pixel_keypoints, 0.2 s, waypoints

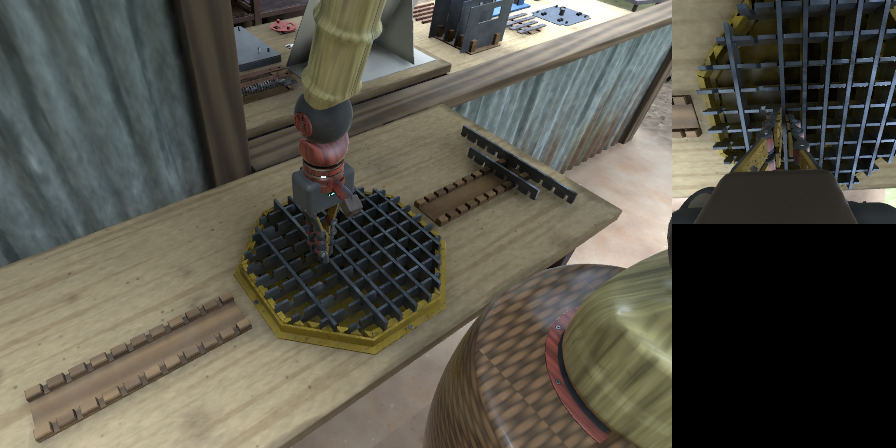R -23 44 820, -2 71 70, 82 -39 42, 5. Base. Camera 662, 3 -72 -69

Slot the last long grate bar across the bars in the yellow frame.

R487461500479539498494528502 B501500500
